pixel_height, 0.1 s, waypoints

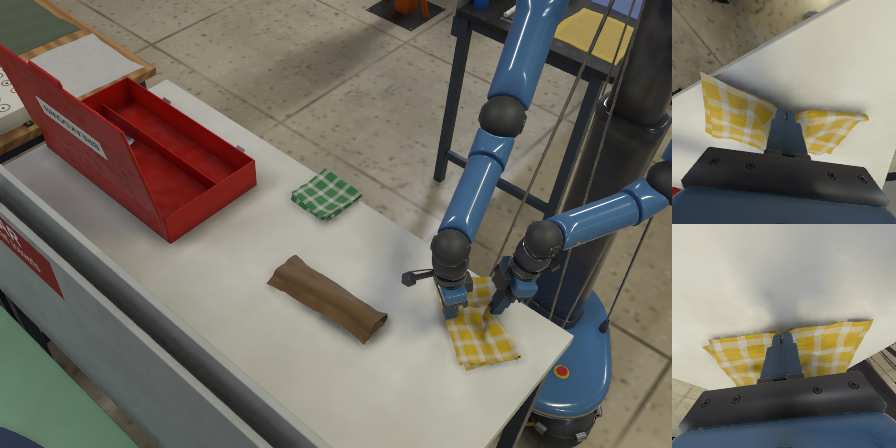R 286 1268 952, 14 99 4, -19 -1 98, 2. L 394 1270 967, -26 96 -6, 22 0 -98, 2. Base. Camera 1305, 2 72 69, 100 -3 0

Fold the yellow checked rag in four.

R449312032497500511498 L495306034500500500498 B500500500
